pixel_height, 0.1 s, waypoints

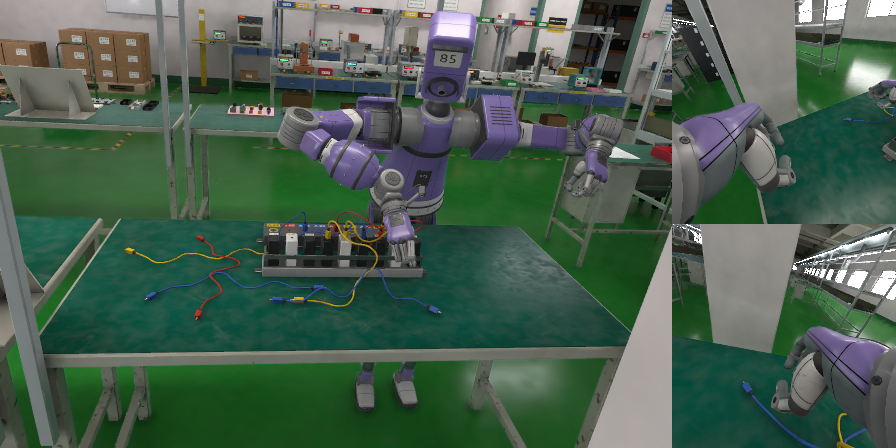R 236 580 1087, 34 92 -20, -13 -17 -98, 11, tips 18 29 106, 17 66 107, 7 43 74, -10 40 66. L 671 429 1268, -45 89 0, 2 1 100, 9, tips 17 -30 106, 18 -64 108, 7 -44 74, -10 -40 66. Base. Camera 692, 3 40 91, 100 -7 0

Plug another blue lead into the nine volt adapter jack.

R414266109504510499500t500500500i500500500m500500499r500500500 L569194265499500499501t500500500i500499501m500500500r500500499 B500500500
